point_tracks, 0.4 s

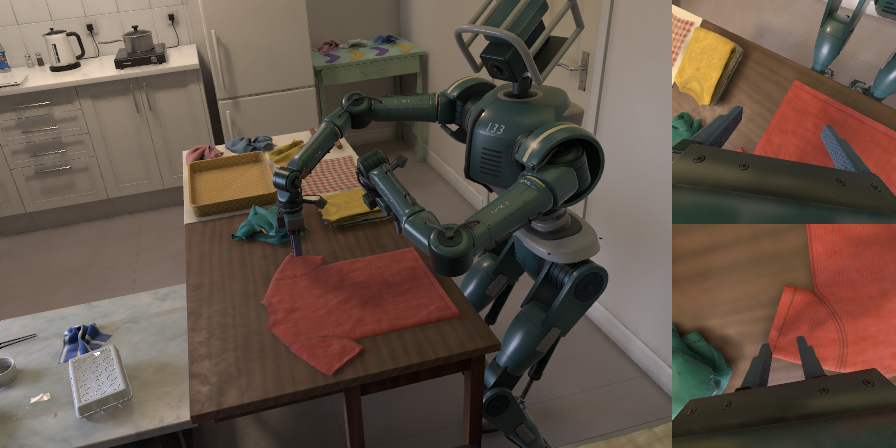R -110 67 1644, 9 88 47, 23 44 -87, 36. L 132 -26 1516, 23 52 83, 53 65 -55, 110. Base. Camera 1656, -9 -87 -48
0: (290.5, 208.8, 1.588)
1: (294.0, 242.2, 1.668)
2: (297.6, 251.7, 1.620)
10: (378.4, 186.5, 1.417)
11: (400.9, 229.3, 1.480)
12: (371.9, 197.1, 1.552)
base: (0.000, 0.000, 0.000)

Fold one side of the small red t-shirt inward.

0: (290.5, 208.8, 1.588)
1: (294.0, 242.3, 1.669)
2: (297.6, 251.8, 1.620)
10: (392.7, 180.1, 1.499)
11: (409.9, 228.6, 1.530)
12: (388.7, 201.3, 1.626)
